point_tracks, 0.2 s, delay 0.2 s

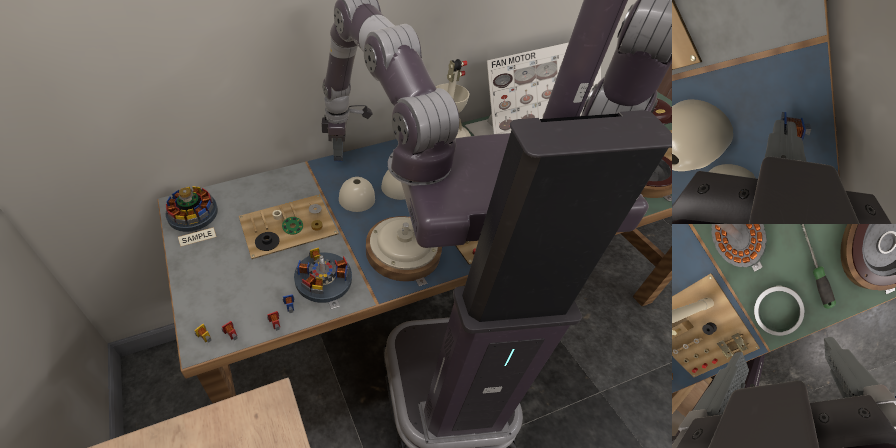R 682 -221 1163, 3 68 73, 100 -8 3, 94. L 7 -226 1432, 2 68 74, 7 -74 67, 2. Base. Camera 967, -3 -68 -73
0: (626.0, 93.0, 1.076)
1: (583.4, 137.0, 1.162)
2: (627.6, 133.7, 1.165)
10: (336.4, 117.6, 1.344)
11: (337.5, 148.1, 1.440)
12: (337.0, 152.5, 1.425)
base: (0.000, 0.000, 0.000)

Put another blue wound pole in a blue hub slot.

0: (626.5, 93.3, 1.075)
1: (583.8, 137.2, 1.161)
2: (627.9, 133.9, 1.165)
10: (336.0, 111.2, 1.254)
11: (336.8, 144.6, 1.349)
12: (337.3, 148.8, 1.335)
